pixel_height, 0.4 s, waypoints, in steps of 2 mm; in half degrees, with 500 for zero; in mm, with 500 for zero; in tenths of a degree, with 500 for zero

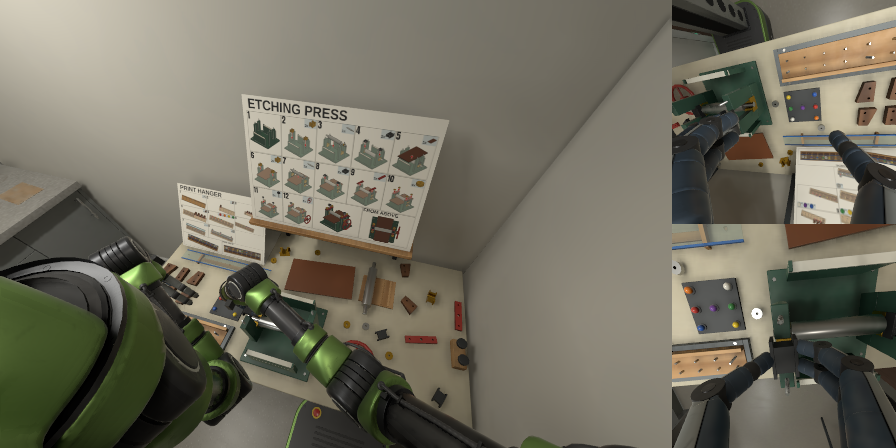R -279 784 304, 2 100 1, 97 -2 -26, 22, tips 0 -19 144, 12 20 146, -12 20 146. L -456 680 317, 25 97 1, -83 21 51, 99, tips 0 59 145, 12 -57 147, -12 -57 147. Base. Camera 1835, 0 77 64, 100 0 0

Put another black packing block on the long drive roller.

R249308521501500499485t500528487i500473488m500473488 L179289578500500500501t500500500i500500500m500500500 B500500500
